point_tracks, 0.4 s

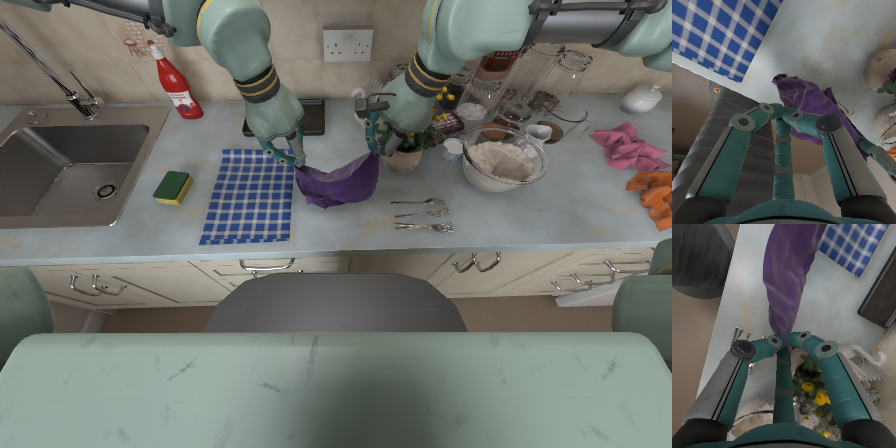R 83 -151 492, -28 37 89, 7 -91 40, 0, tips 0 -3 146, 6 8 148, -6 3 149. L -80 -130 493, 19 44 88, 38 -86 35, 0, tips 0 6 146, 10 -2 148, -4 -3 146. Base. Head 0 60. Camera 1486, 0 -50 -87
0: (409.7, 98.2, 0.385)
1: (376.9, 151.4, 0.488)
2: (376.9, 143.4, 0.496)
3: (0.000, -0.003, 0.146)
4: (0.006, 0.008, 0.148)
5: (-0.006, 0.003, 0.149)
10: (269.6, 106.2, 0.388)
11: (297.3, 153.9, 0.497)
12: (293.0, 161.5, 0.490)
13: (0.000, 0.006, 0.146)
14: (0.010, -0.002, 0.148)
15: (-0.004, -0.003, 0.146)
base: (0.000, 0.000, 0.000)
head: (-0.002, 1.046)

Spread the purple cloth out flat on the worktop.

0: (414.2, 82.6, 0.355)
1: (379.1, 156.4, 0.444)
2: (377.0, 124.8, 0.476)
3: (0.000, 0.029, 0.120)
4: (-0.033, -0.019, 0.105)
5: (0.036, -0.020, 0.103)
10: (252.6, 83.3, 0.355)
11: (294.6, 128.2, 0.471)
12: (277.2, 157.0, 0.450)
13: (0.000, -0.025, 0.121)
14: (-0.033, 0.019, 0.105)
15: (0.032, 0.019, 0.107)
